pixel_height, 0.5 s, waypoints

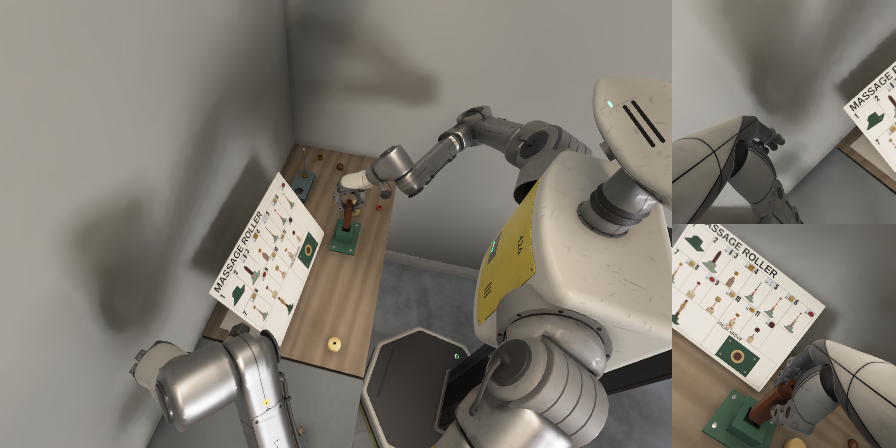R 70 812 680, -2 100 -2, -97 -2 23, 19, tips 15 31 134, 26 66 135, 6 66 135, -11 47 60. L -242 643 142, 0 100 0, 92 0 -40, 104, tips 9 10 133, 25 -112 135, 7 -113 135, -11 -113 131. Base. Camera 982, 3 80 60, 100 -4 0

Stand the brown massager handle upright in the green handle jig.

R347209156500500501485t500522493i497489496m500490496r500499500 L186372340500500500500 B500501500
